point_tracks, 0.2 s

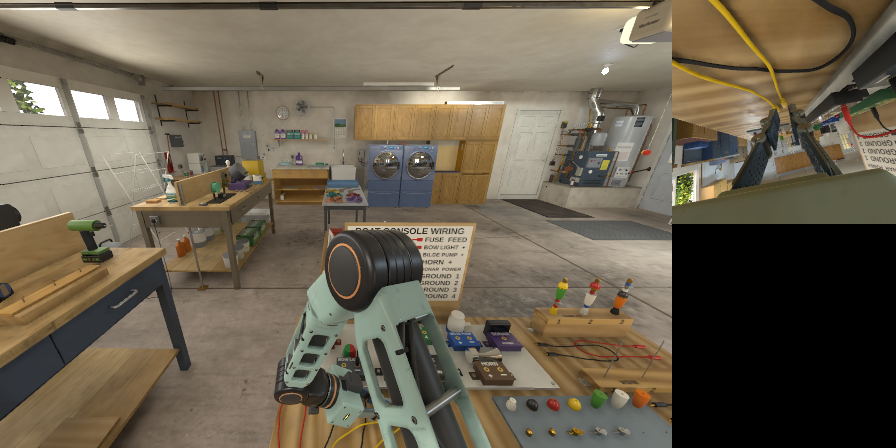R 126 458 595, 77 51 39, -25 -33 91, 19. Base. Camera 683, 0 -94 -34
0: (350.0, 396.7, 0.549)
1: (389.5, 416.1, 0.578)
2: (382.6, 400.0, 0.613)
base: (0.000, 0.000, 0.000)

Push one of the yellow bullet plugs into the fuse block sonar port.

0: (352.1, 396.6, 0.552)
1: (391.3, 416.0, 0.581)
2: (384.3, 400.0, 0.616)
